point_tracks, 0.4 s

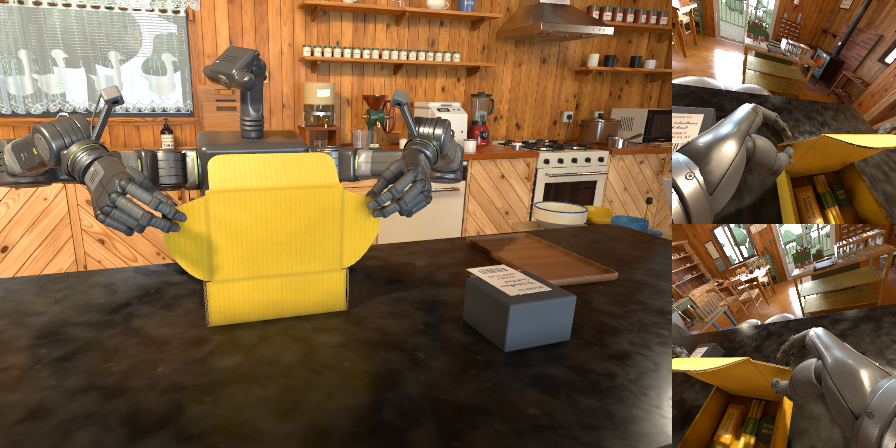R -233 -11 666, 80 52 31, 19 27 -94, 28, tips 15 25 125, 24 68 125, 6 69 125, -10 40 66, -21 39 59. L 58 -31 746, -77 62 -13, -36 -25 90, 12, tips 16 -36 121, 23 -64 124, 6 -64 123, -10 -41 64, -21 -39 58. Base. Camera 353, 1 -96 -27
0: (95.9, 169.3, 0.629)
1: (177.1, 211.1, 0.689)
2: (172.5, 219.4, 0.643)
3: (0.015, 0.025, 0.125)
4: (0.024, 0.068, 0.125)
5: (0.006, 0.069, 0.125)
6: (-0.010, 0.040, 0.066)
7: (-0.021, 0.039, 0.059)
10: (425.3, 159.5, 0.762)
11: (366.3, 201.8, 0.761)
12: (374.9, 206.1, 0.732)
13: (0.016, -0.036, 0.121)
14: (0.023, -0.064, 0.124)
15: (0.006, -0.064, 0.123)
16: (-0.010, -0.041, 0.064)
17: (-0.021, -0.039, 0.058)
base: (0.000, 0.000, 0.000)

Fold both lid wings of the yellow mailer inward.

0: (96.2, 168.9, 0.630)
1: (177.2, 211.0, 0.688)
2: (172.9, 218.7, 0.645)
3: (0.015, 0.029, 0.125)
4: (0.024, 0.066, 0.125)
5: (0.006, 0.066, 0.125)
10: (425.3, 159.1, 0.763)
11: (364.7, 200.6, 0.767)
12: (377.0, 206.6, 0.726)
13: (0.015, -0.028, 0.125)
14: (0.024, -0.067, 0.125)
15: (0.006, -0.066, 0.125)
16: (-0.010, -0.040, 0.066)
17: (-0.021, -0.040, 0.059)
